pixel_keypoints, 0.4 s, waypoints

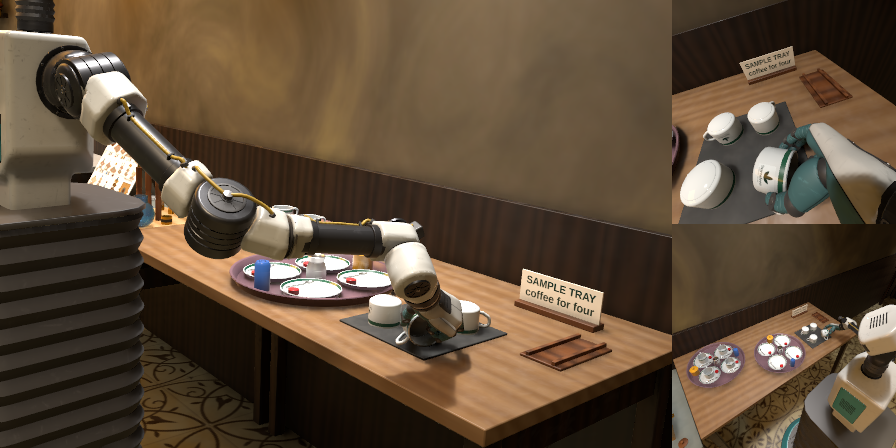R 164 187 1374, -29 52 80, 95 20 22, 58, tips 14 10 124, 23 83 125, 7 83 125, -10 41 57, -21 41 52. Base. Camera 1320, 5 -97 -22

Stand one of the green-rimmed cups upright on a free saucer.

R613554501573613493605615493t501521497i499491499m500488498r499501499l500500500 B500500500
